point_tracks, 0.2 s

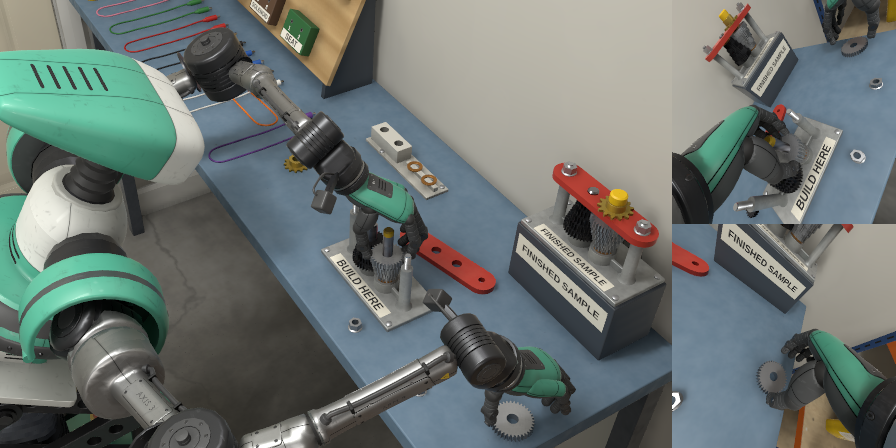R 241 240 1167, 1 73 68, 88 -32 34, 69, tips 15 5 124, 21 89 126, 4 89 125, -12 89 122, -28 91 109. L 78 43 1323, 2 74 67, -100 -3 6, 42, tips 15 -17 124, 21 -74 126, 3 -74 125, -12 -68 122, -28 -70 109. Base. Camera 1001, 1 -74 -67
0: (529.2, 346.2, 1.085)
1: (488.8, 416.7, 1.152)
2: (543.1, 390.6, 1.182)
3: (0.015, 0.005, 0.124)
4: (0.021, 0.089, 0.126)
5: (0.004, 0.089, 0.125)
6: (-0.012, 0.089, 0.122)
7: (-0.028, 0.091, 0.109)
10: (388.7, 190.0, 1.242)
11: (366.6, 250.6, 1.324)
12: (407.6, 252.0, 1.321)
13: (0.015, -0.017, 0.124)
14: (0.021, -0.074, 0.126)
15: (0.003, -0.074, 0.125)
16: (-0.012, -0.068, 0.122)
17: (-0.028, -0.070, 0.109)
base: (0.000, 0.000, 0.000)

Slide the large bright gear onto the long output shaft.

0: (529.1, 346.1, 1.085)
1: (488.8, 416.7, 1.152)
2: (543.0, 390.5, 1.181)
5: (0.004, 0.088, 0.125)
7: (-0.027, 0.091, 0.109)
10: (389.0, 189.9, 1.242)
11: (371.8, 250.6, 1.324)
12: (403.0, 251.6, 1.321)
13: (0.016, -0.020, 0.124)
14: (0.021, -0.071, 0.125)
15: (0.003, -0.072, 0.125)
